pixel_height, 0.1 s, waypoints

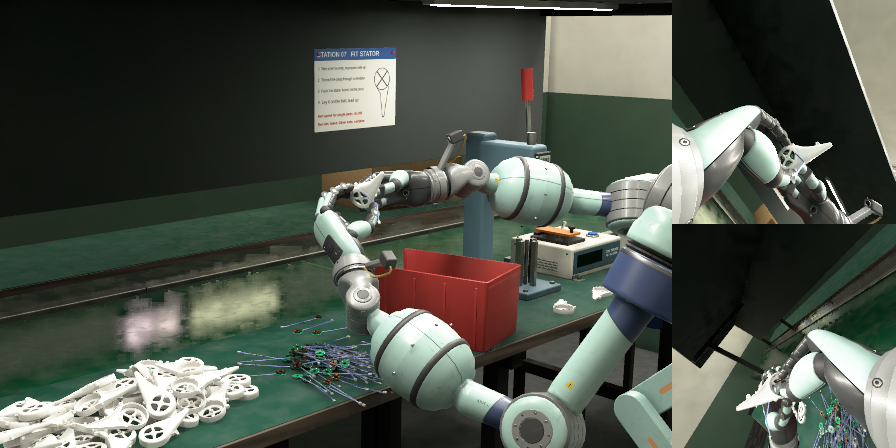R 49 269 1563, -49 4 -87, -86 11 49, 0, tips 15 36 124, 16 58 125, 6 43 74, -10 41 66. L 38 277 1543, 42 -38 82, 86 46 -23, 33, tips 14 -20 124, 23 -69 125, 7 -68 125, -11 -43 56. Camera 539, 0 20 98, 100 0 0

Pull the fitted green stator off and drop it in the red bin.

R364193269500500500501t500500500i499502501m500500500r500500500 L358199262500500500486t502482496i499510497m500508497r500500500
